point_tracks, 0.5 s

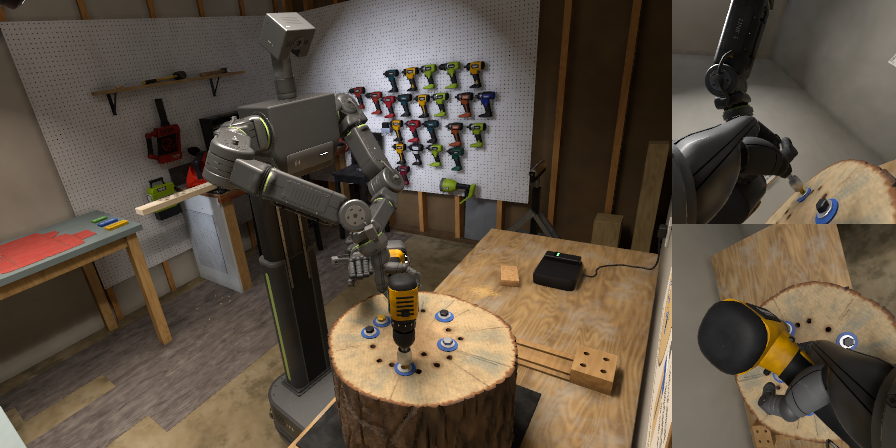R 168 136 838, 93 35 -10, -33 93 18, 7, tips 28 26 94, 20 55 86, 4 36 75, -8 29 69, -25 43 67. L 53 156 974, 5 84 -53, 16 52 84, 0, tips 29 -55 86, 17 -35 54, 5 -34 54, -8 -32 49, -18 -31 46. Base. Camera 1566, -12 -92 -38
0: (362.0, 267.7, 0.851)
1: (418.9, 282.8, 0.836)
2: (414.1, 294.6, 0.841)
3: (0.028, 0.026, 0.094)
4: (0.020, 0.055, 0.086)
5: (0.004, 0.036, 0.075)
6: (-0.008, 0.029, 0.069)
7: (-0.025, 0.043, 0.067)
10: (353.2, 244.4, 1.038)
11: (357.6, 289.7, 0.982)
12: (356.7, 286.4, 0.965)
13: (0.029, -0.055, 0.086)
14: (0.017, -0.035, 0.054)
15: (0.005, -0.034, 0.054)
16: (-0.008, -0.032, 0.049)
17: (-0.018, -0.031, 0.046)
base: (0.000, 0.000, 0.000)

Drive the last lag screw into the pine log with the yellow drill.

0: (359.4, 267.5, 0.854)
1: (415.4, 285.0, 0.834)
2: (411.9, 293.6, 0.839)
3: (0.025, 0.069, 0.072)
4: (0.015, 0.038, 0.042)
5: (0.004, 0.037, 0.041)
6: (-0.009, 0.034, 0.038)
7: (-0.019, 0.034, 0.037)
10: (358.1, 244.7, 1.040)
11: (360.8, 289.9, 0.985)
12: (360.1, 286.6, 0.968)
16: (-0.008, -0.032, 0.050)
17: (-0.019, -0.031, 0.046)
